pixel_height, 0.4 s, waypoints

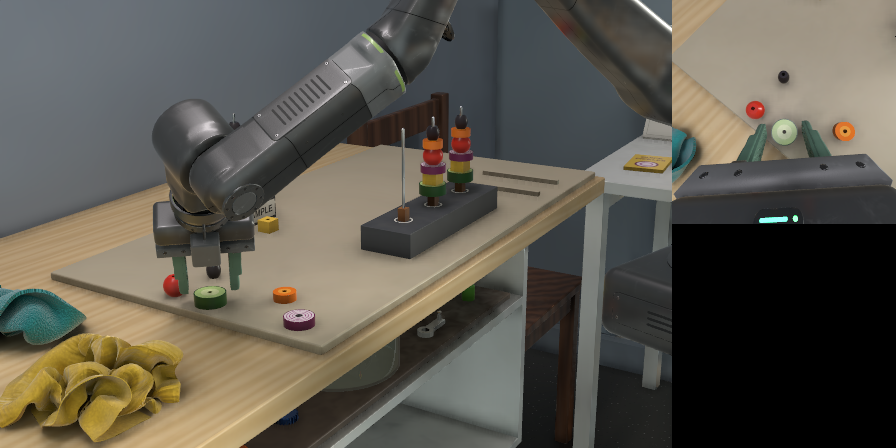R -166 418 1081, -7 87 49, 99 0 14, 50. Base. Camera 461, -1 31 95, 100 3 0

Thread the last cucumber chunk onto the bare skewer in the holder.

R209288031501500501497 B500500500
